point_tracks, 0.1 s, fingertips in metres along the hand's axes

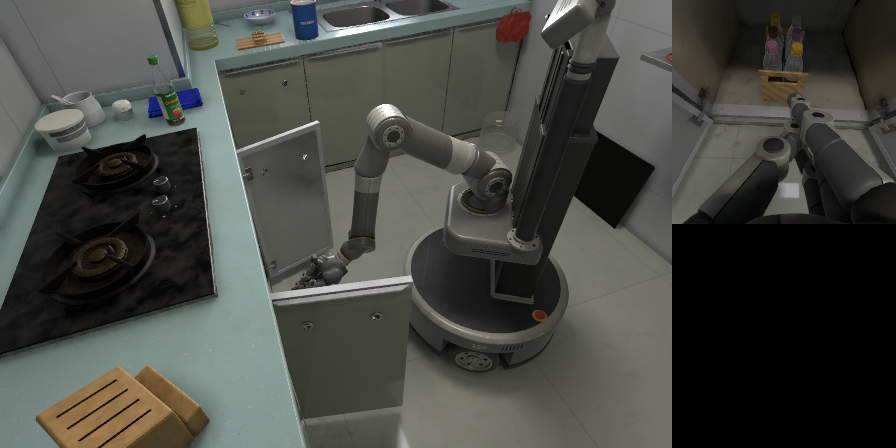R -106 235 1407, -69 65 32, -29 -65 71, 0, tips 0 21 176, 30 13 190, 0 37 192, -30 15 189. Base. Camera 1480, -8 -73 -68
0: (328.1, 269.1, 1.370)
1: (305.3, 292.6, 1.400)
2: (303.9, 288.2, 1.415)
3 thumb: (0.000, 0.021, 0.176)
4 index: (0.030, 0.013, 0.190)
5 middle: (0.000, 0.037, 0.192)
6 ring: (-0.030, 0.015, 0.189)
base: (0.000, 0.000, 0.000)

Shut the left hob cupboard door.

3 thumb: (0.000, 0.045, 0.158)
5 middle: (0.000, 0.016, 0.191)
6 ring: (-0.030, 0.011, 0.189)
